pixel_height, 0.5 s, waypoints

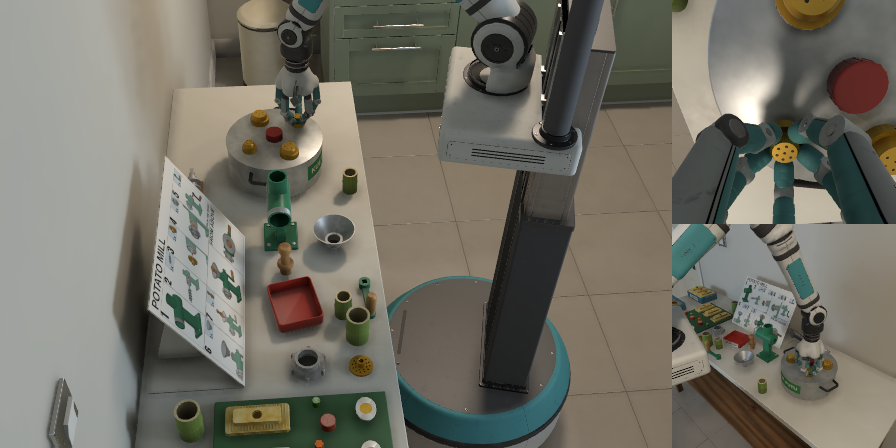R -90 1248 1631, -1 100 0, -58 -1 82, 21, tips 0 -17 146, 18 -5 147, 11 16 147, -12 16 147, -18 -5 147. Base. Camera 1380, 0 71 71, 100 -1 0

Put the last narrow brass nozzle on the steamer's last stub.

R297115131499621499485t500509496i489505494m490488492r509489493l512505494 B500500500
